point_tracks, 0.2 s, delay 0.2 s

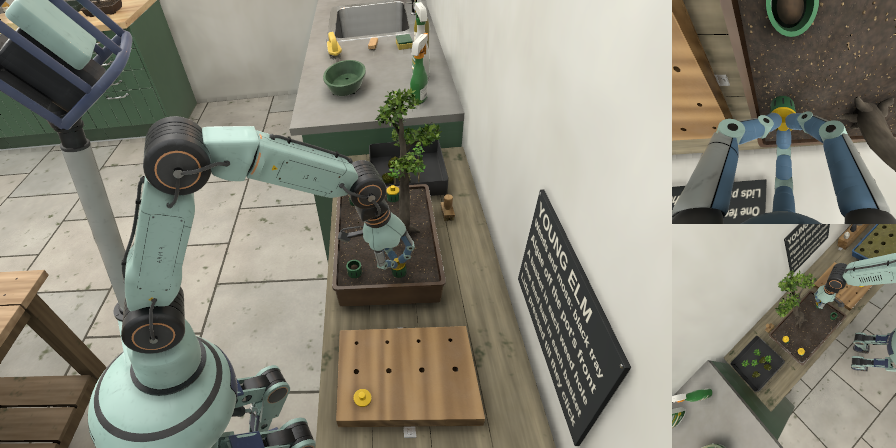R 141 83 1033, 34 64 69, 49 -74 45, 7, tips 0 -12 145, 9 6 146, -11 6 146. Base. Camera 911, -12 -73 -68
0: (380.9, 225.8, 0.951)
1: (392.2, 262.7, 1.027)
2: (397.2, 253.7, 1.039)
3: (0.000, -0.012, 0.145)
4: (0.009, 0.006, 0.146)
5: (-0.011, 0.006, 0.146)
base: (0.000, 0.000, 0.000)

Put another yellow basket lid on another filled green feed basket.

0: (381.0, 228.2, 0.955)
1: (392.7, 263.6, 1.033)
2: (396.3, 257.0, 1.042)
3: (0.000, 0.002, 0.138)
4: (-0.009, -0.005, 0.134)
5: (0.008, -0.006, 0.133)
